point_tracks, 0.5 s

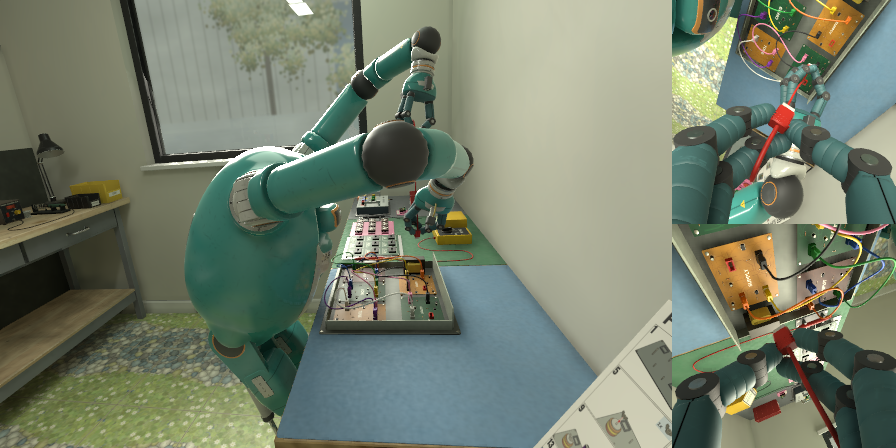R 217 12 950, -14 60 79, -96 -29 6, 0, tips 0 -10 144, 12 15 147, -12 1 143. L 198 -229 928, -13 99 -1, 93 13 33, 0, tips 0 9 144, 12 -14 148, -12 -1 144. Base. Camera 501, -8 -96 -28
0: (434.9, 196.9, 0.855)
1: (422.4, 228.6, 0.949)
2: (414.8, 226.3, 0.950)
3: (0.000, -0.010, 0.144)
4: (0.012, 0.015, 0.147)
5: (-0.012, 0.001, 0.143)
10: (419.4, 85.8, 0.929)
11: (416.7, 133.4, 0.932)
12: (409.9, 131.7, 0.925)
13: (0.000, 0.009, 0.144)
14: (0.012, -0.014, 0.148)
15: (-0.012, -0.001, 0.144)
base: (0.000, 0.000, 0.000)

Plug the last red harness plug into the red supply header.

0: (446.3, 204.3, 0.840)
1: (425.8, 240.6, 0.918)
2: (418.7, 238.9, 0.914)
3: (0.000, 0.019, 0.126)
4: (0.012, -0.014, 0.132)
5: (-0.012, -0.016, 0.133)
10: (421.5, 115.0, 0.967)
11: (418.4, 160.8, 0.970)
12: (410.9, 159.7, 0.970)
13: (0.000, -0.020, 0.125)
14: (0.012, 0.016, 0.132)
15: (-0.012, 0.016, 0.133)
